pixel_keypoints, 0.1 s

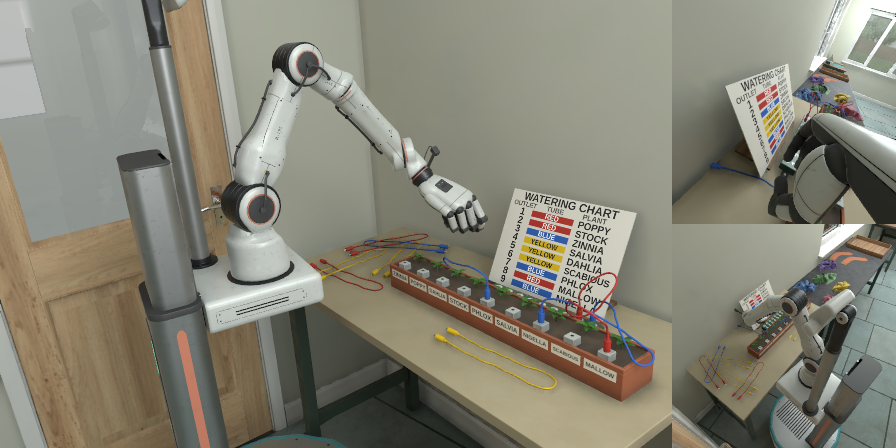R 378 19 1629, 36 80 48, 63 17 -76, 15, tips 24 41 155, 24 92 157, 9 62 105, -14 58 94, -31 56 85. Base. Camera 1558, -10 -94 -33

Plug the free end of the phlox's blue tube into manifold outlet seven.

R613462517621508518629510522t500500500i500500500m500500500r500500500l500500500 B500500500
